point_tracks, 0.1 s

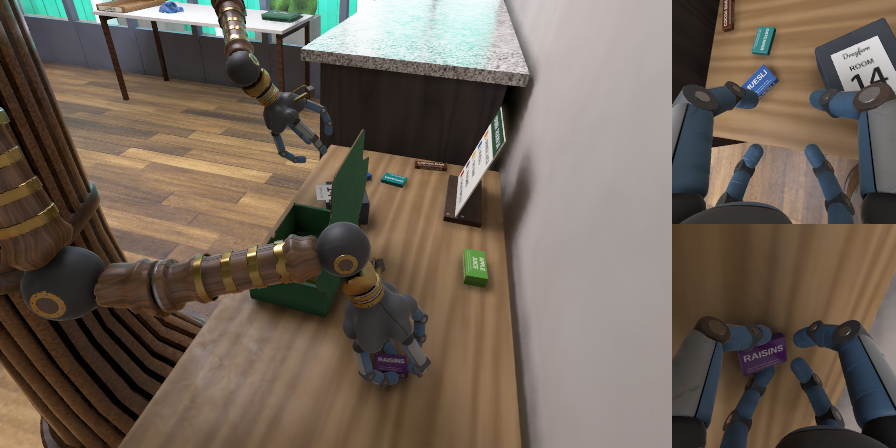R 125 252 730, 40 76 51, 55 24 -80, 41, tips 0 -34 178, 29 0 176, 0 26 175, -36 5 178. L -63 -234 1145, 60 54 59, 43 41 -80, 89, tips 0 54 179, 54 0 179, 0 -55 179, -54 0 179. Base. Camera 1465, 3 -80 -60
0: (379.8, 317.3, 0.669)
1: (391.3, 350.2, 0.755)
2: (413.8, 367.0, 0.706)
3: (0.000, -0.034, 0.178)
4: (0.029, 0.000, 0.176)
5: (0.000, 0.026, 0.175)
6: (-0.036, 0.005, 0.178)
10: (285.7, 113.8, 1.074)
11: (320.7, 147.7, 1.101)
12: (306.3, 138.4, 1.189)
13: (0.000, 0.054, 0.179)
14: (0.054, 0.000, 0.179)
15: (0.000, -0.055, 0.179)
16: (-0.054, 0.000, 0.179)
base: (0.000, 0.000, 0.000)

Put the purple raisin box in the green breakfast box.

0: (380.0, 315.7, 0.666)
1: (394.5, 351.5, 0.745)
2: (410.8, 363.5, 0.710)
3: (0.000, -0.029, 0.176)
4: (0.025, 0.000, 0.174)
5: (0.000, 0.023, 0.174)
6: (-0.024, -0.002, 0.174)
10: (285.7, 113.8, 1.074)
11: (320.8, 147.7, 1.101)
12: (306.4, 138.4, 1.189)
